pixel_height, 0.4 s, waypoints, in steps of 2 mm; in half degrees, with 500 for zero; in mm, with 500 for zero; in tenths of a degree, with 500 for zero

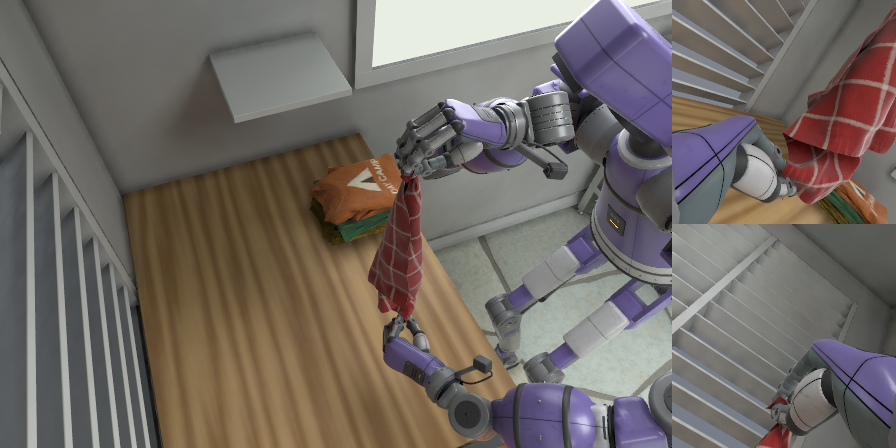R 98 483 484, -82 50 -29, -47 -87 -16, 0, tips 17 39 123, 21 52 124, 4 45 125, -12 47 121. L 125 862 460, 4 34 94, 99 11 -9, 0, tips 15 -40 125, 22 -50 126, 4 -47 126, -12 -47 122. Base. Camera 1823, 0 78 62, 100 0 0

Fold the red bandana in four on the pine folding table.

R398167657501497496500t500512496i499493497m500497498r500500500 L407321489494499507500t501482494i498511496m500504498r500500500 B500500500
